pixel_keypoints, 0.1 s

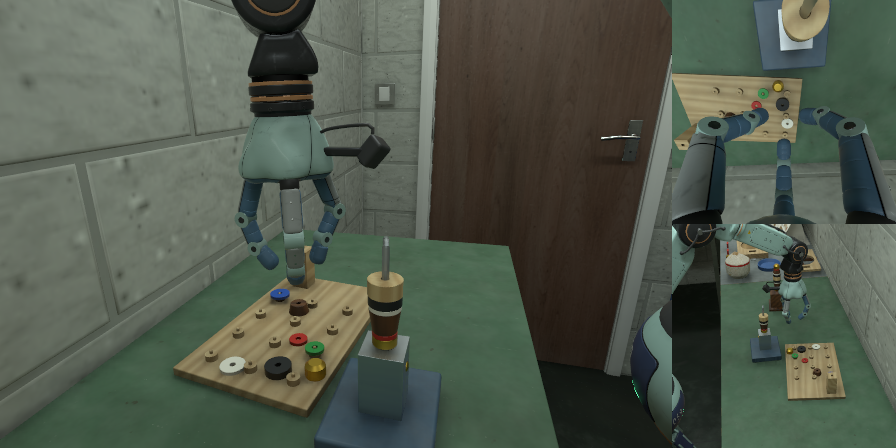R -44 38 427, 4 95 31, -78 22 -58, 41, tips 0 -29 146, 24 14 147, -24 14 146. Base. Camera 1190, -2 -95 -30

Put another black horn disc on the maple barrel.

R438435549473583537419604552t500500500i500500500m500500500 B500500500
